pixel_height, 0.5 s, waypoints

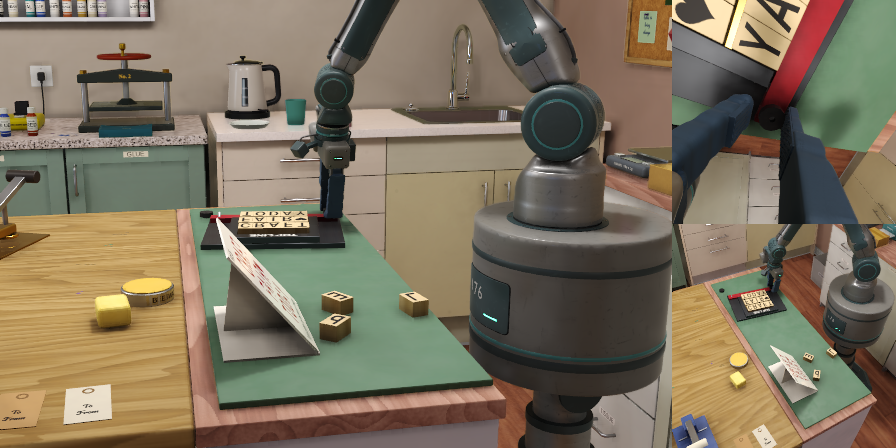R -14 381 1665, -5 98 20, -22 -21 95, 34. Base. Camera 429, 0 24 97, 100 0 0

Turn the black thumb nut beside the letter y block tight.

R324203050500456501500 B501499500
